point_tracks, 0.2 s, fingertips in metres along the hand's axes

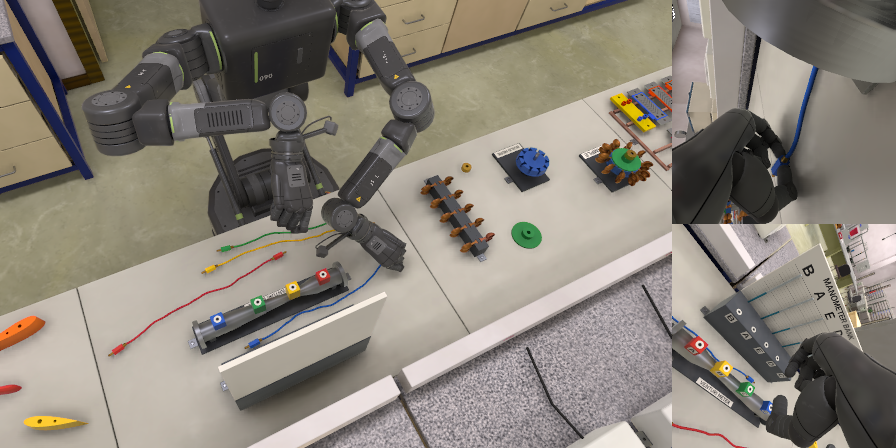R -103 -5 989, -38 62 68, 46 77 -44, 13, tips 18 27 106, 17 67 107, 6 43 74, -10 40 66, -21 39 60. L 152 81 1270, 47 10 88, -61 -68 40, 1, tips 17 -35 105, 18 -58 107, 6 -44 65, -9 -40 58, -21 -40 53. Base. Camera 1120, 7 -51 -86
0: (304.0, 179.8, 0.907)
1: (280.6, 214.3, 0.997)
2: (287.3, 226.7, 0.982)
3 thumb: (0.018, 0.027, 0.106)
4 index: (0.017, 0.067, 0.107)
5 middle: (0.006, 0.043, 0.074)
6 ring: (-0.010, 0.040, 0.066)
7 little: (-0.021, 0.039, 0.060)
10: (375.4, 252.0, 1.164)
11: (391.0, 251.6, 1.274)
12: (396.3, 257.4, 1.266)
13 thumb: (0.017, -0.035, 0.105)
14 index: (0.018, -0.058, 0.107)
15 middle: (0.006, -0.044, 0.065)
16 ring: (-0.009, -0.040, 0.058)
17 little: (-0.021, -0.040, 0.053)
base: (0.000, 0.000, 0.000)

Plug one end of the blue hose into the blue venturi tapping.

0: (304.2, 180.1, 0.907)
1: (280.7, 214.5, 0.997)
2: (287.5, 227.0, 0.982)
5 middle: (0.006, 0.043, 0.075)
10: (376.0, 249.5, 1.157)
11: (391.8, 249.6, 1.266)
12: (396.9, 255.2, 1.258)
13 thumb: (0.020, -0.049, 0.098)
14 index: (0.022, -0.045, 0.099)
15 middle: (0.006, -0.044, 0.064)
16 ring: (-0.010, -0.041, 0.058)
17 little: (-0.021, -0.040, 0.052)
